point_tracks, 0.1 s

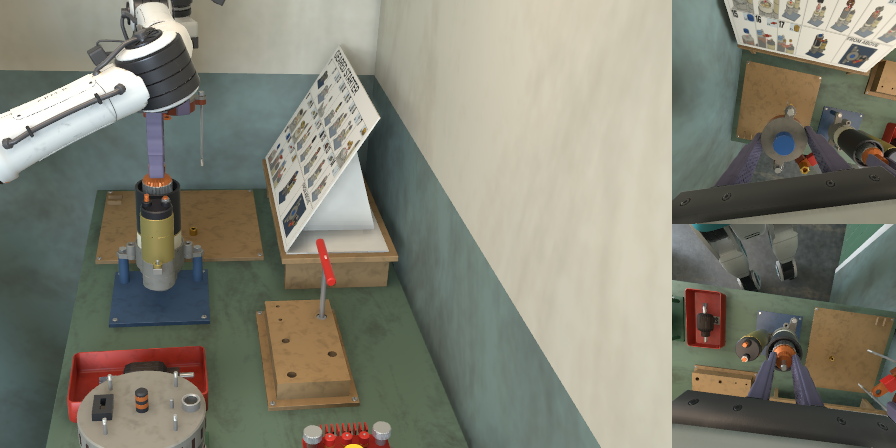R -302 -98 1427, -6 88 47, -15 -47 87, 27. L -305 -233 1605, -7 88 47, 49 44 -76, 75. Base. Camera 846, 7 -88 -47
0: (153.0, 97.1, 1.370)
1: (155.4, 170.7, 1.406)
2: (156.5, 159.0, 1.447)
10: (173.0, 37.5, 1.549)
11: (183.0, 108.3, 1.569)
12: (165.8, 91.6, 1.641)
base: (0.000, 0.000, 0.000)

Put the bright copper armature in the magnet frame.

0: (152.8, 99.0, 1.371)
1: (155.5, 169.1, 1.419)
2: (155.9, 164.2, 1.436)
10: (172.6, 36.7, 1.548)
11: (181.7, 106.6, 1.572)
12: (166.3, 91.8, 1.636)
